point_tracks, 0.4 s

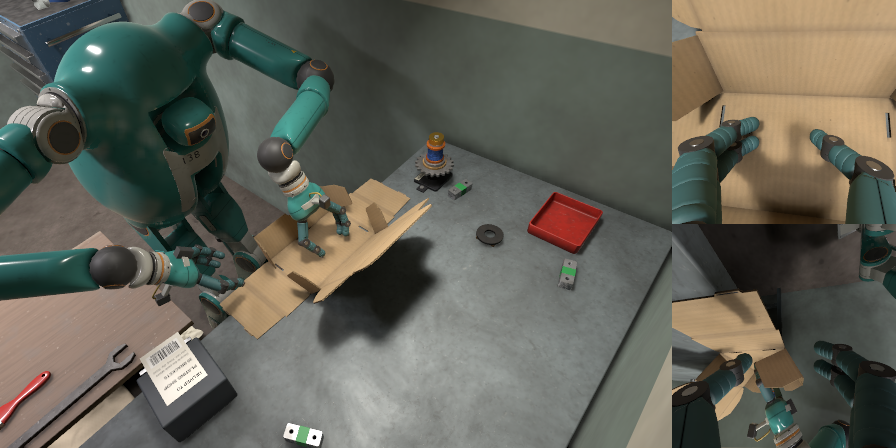R -231 98 916, 60 11 79, -65 -50 57, 68, tips 0 -44 146, 12 41 146, -12 41 146. L -11 36 988, 48 75 46, -66 65 -38, 55, tips 0 37 145, 12 -35 147, -12 -35 146. Base. Camera 1614, -10 -68 -72
0: (174.0, 268.1, 0.822)
1: (236.1, 281.7, 0.892)
2: (214.7, 258.3, 0.941)
3: (0.000, -0.044, 0.146)
4: (0.012, 0.041, 0.146)
5: (-0.012, 0.041, 0.146)
10: (303.1, 197.9, 0.934)
11: (319.1, 250.3, 0.974)
12: (341.0, 228.2, 1.003)
13: (0.000, 0.037, 0.145)
14: (0.012, -0.035, 0.147)
15: (-0.012, -0.035, 0.146)
base: (0.000, 0.000, 0.000)

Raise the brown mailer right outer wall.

0: (155.5, 275.9, 0.846)
1: (221.4, 280.8, 0.904)
2: (202.9, 256.1, 0.956)
3: (0.000, -0.043, 0.146)
4: (0.012, 0.041, 0.147)
5: (-0.012, 0.042, 0.146)
10: (303.0, 203.9, 0.943)
11: (316.1, 257.6, 0.984)
12: (343.2, 229.7, 1.018)
13: (0.000, 0.055, 0.147)
